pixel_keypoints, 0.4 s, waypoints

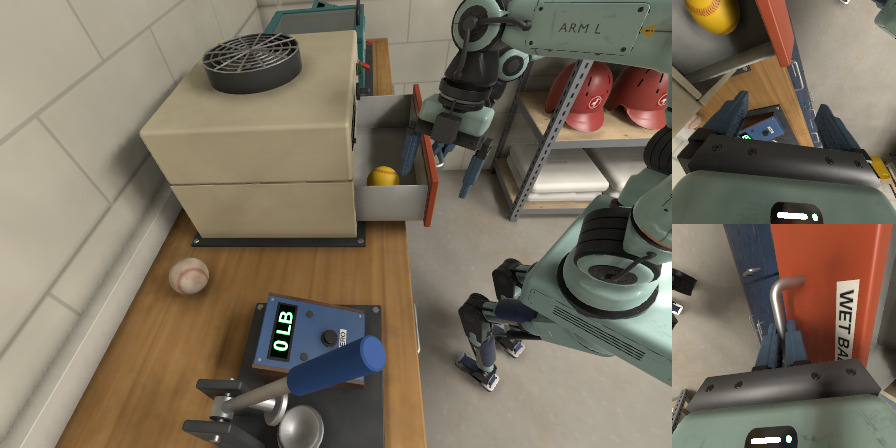R 244 -173 781, -41 67 62, -91 -31 -27, 12. L 167 -79 548, -9 77 63, 83 41 -38, 94. Camera 566, -9 -66 -74

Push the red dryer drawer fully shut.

R589328516564395512557390516 L632337446641467450574427455
